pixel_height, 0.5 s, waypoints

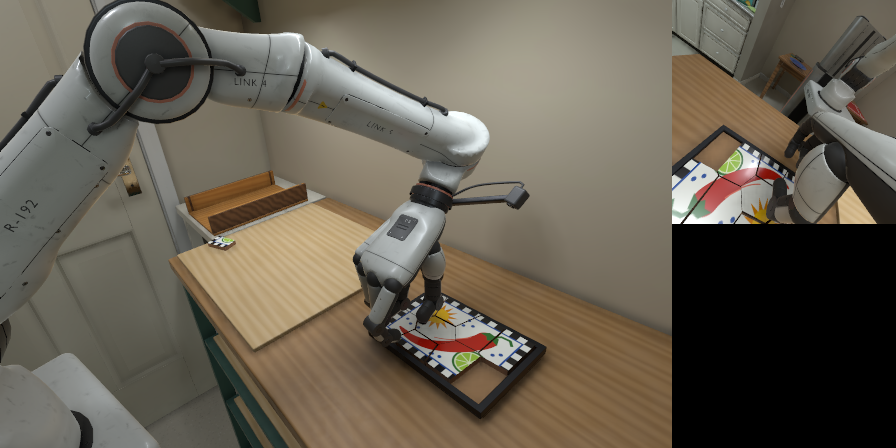R 63 413 451, -2 100 -6, -78 -5 -62, 24, tips 24 34 155, 24 98 157, 9 62 96, -14 59 84, -31 57 77. Base. Camera 455, -5 44 90, 99 11 0

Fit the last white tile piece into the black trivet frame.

R321280055501489500499t499501499i500501500m500500509r500498509l501498507 B500500500
